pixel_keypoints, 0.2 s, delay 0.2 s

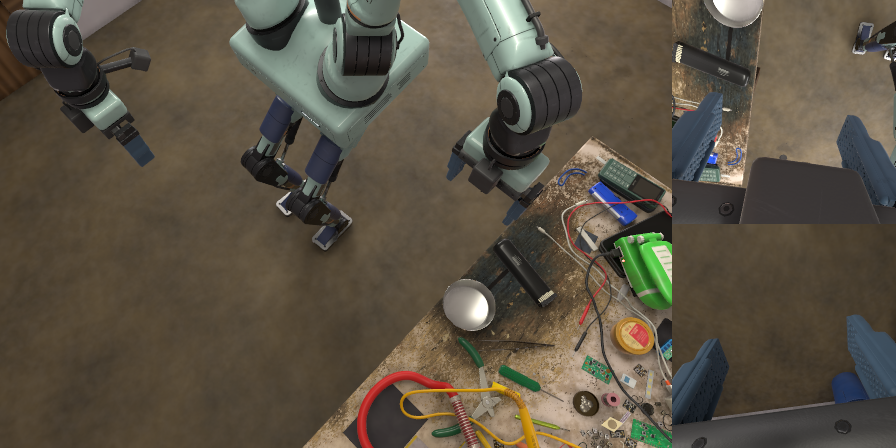R -352 -144 796, 4 38 92, 71 64 -29, 94. L 216 -47 698, 4 38 92, -71 -64 29, 94. Camera 899, -4 -38 -92

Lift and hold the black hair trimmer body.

L678403518629441507678487524
